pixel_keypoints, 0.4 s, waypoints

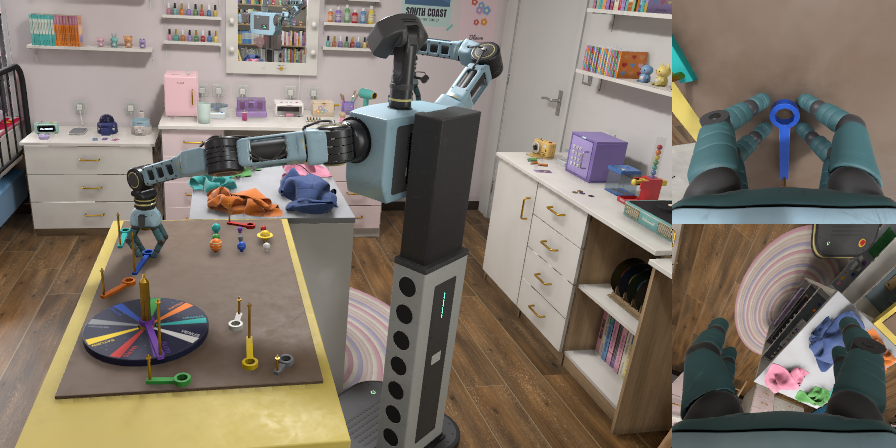R 243 -416 2225, -5 93 36, -68 23 -70, 112, tips 19 -66 131, 19 66 131, -19 66 131, -19 -66 131. L -544 77 1798, -5 93 36, 100 5 1, 28, tips 18 22 131, 19 -22 131, -19 -22 131, -19 22 131. Base. Camera 766, 5 -93 -36

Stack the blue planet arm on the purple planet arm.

R570275500577323500555328500 L310480500318538500307538500t500491500i500508500m500508500r500492500 B500500500
